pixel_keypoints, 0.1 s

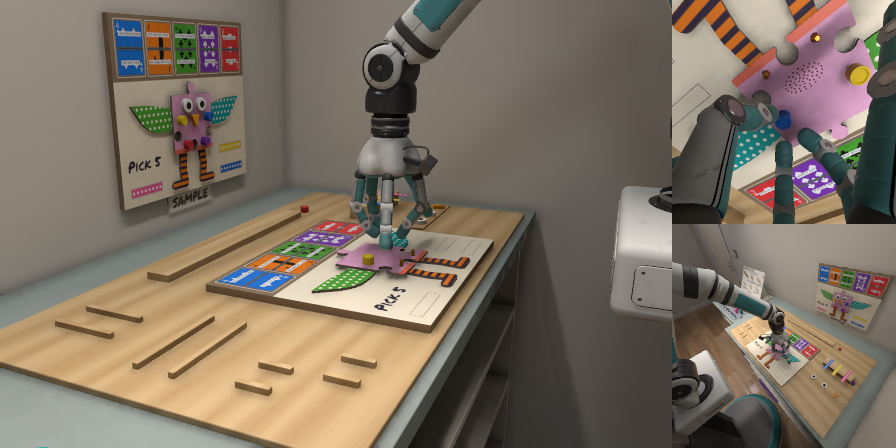R 84 7 997, 0 97 26, -91 -11 40, 28, tips 0 -22 146, 107 -35 134, 13 17 146, -13 18 147, -104 -34 136. Base. Camera 336, 0 -96 -27

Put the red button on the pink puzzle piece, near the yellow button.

R552394500566507499536501501t500500500i505499496m500500500r500500500l493498494 B500500500
